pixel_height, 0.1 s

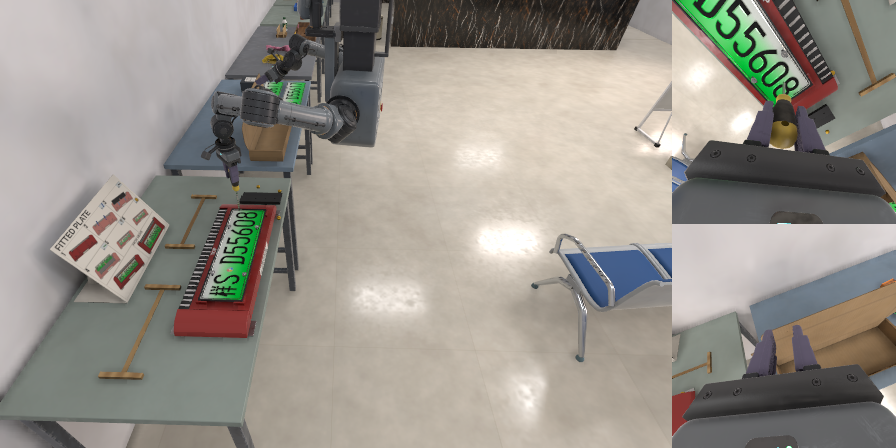R -366 694 1864, -82 53 23, 27 0 96, 26. L -387 813 1208, 0 100 1, -65 0 76, 31. Base. Camera 1100, 1 66 76, 100 -1 0

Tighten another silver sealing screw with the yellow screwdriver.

R259080406500500500500 L235178284499450500491
